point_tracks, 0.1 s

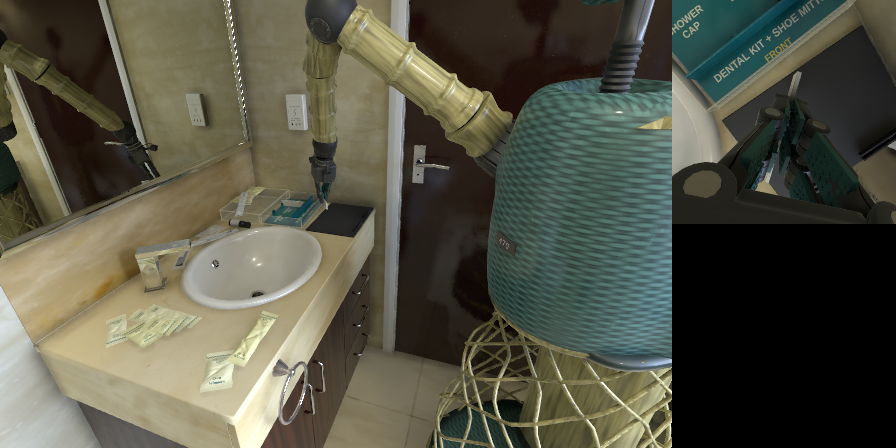R -52 -108 1381, -7 75 66, 95 -16 28, 3. Base. Camera 634, -4 -89 -45
0: (322.7, 168.4, 1.301)
1: (318.4, 195.3, 1.377)
2: (324.2, 194.5, 1.384)
base: (0.000, 0.000, 0.000)

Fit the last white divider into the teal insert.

0: (312.6, 167.0, 1.323)
1: (307.7, 194.2, 1.394)
2: (312.2, 193.1, 1.404)
